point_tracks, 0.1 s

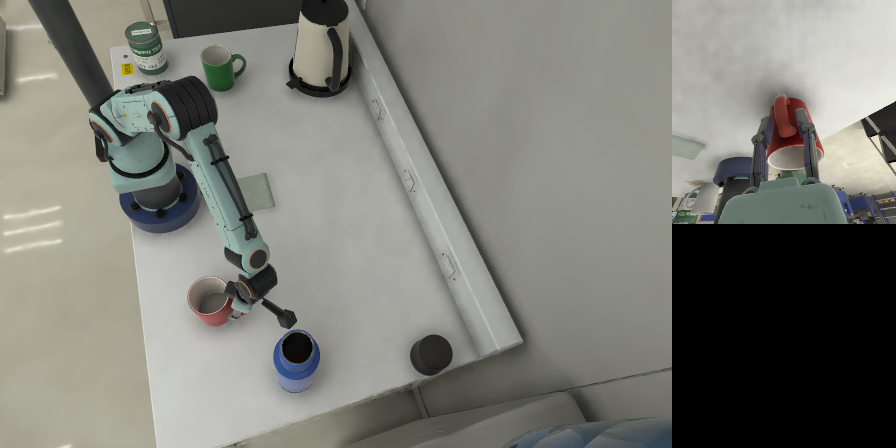R -192 160 835, -35 37 86, -25 85 -46, 30. Camera 907, 9 -46 -88
0: (247.8, 290.6, 0.731)
1: (241.3, 293.1, 0.846)
2: (232.3, 316.9, 0.823)

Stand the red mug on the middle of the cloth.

0: (246.2, 291.8, 0.741)
1: (240.1, 294.1, 0.856)
2: (231.2, 317.7, 0.832)
